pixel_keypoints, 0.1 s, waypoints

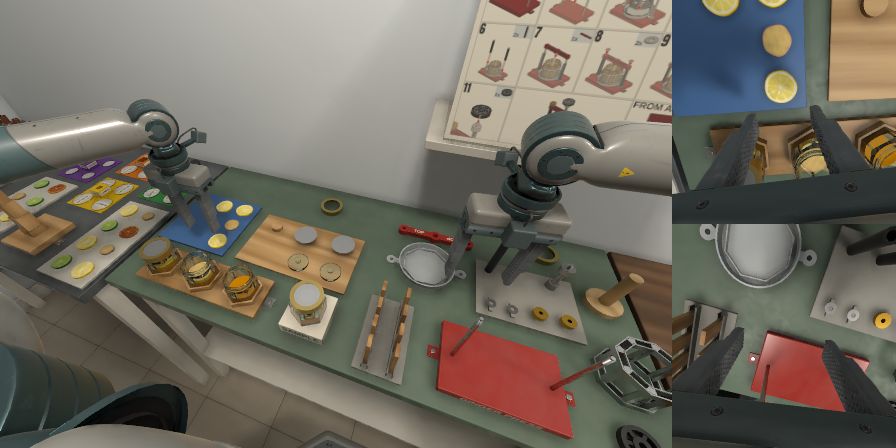R 268 91 514, 0 70 71, 98 14 -14, 93. L -336 -1 684, 0 71 70, 96 19 -19, 61. Base. Head 20 45. Camera 586, 0 -70 -71

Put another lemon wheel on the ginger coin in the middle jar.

R669506496609563498672578499 L356419589387476588358474571 B500501500 E497499
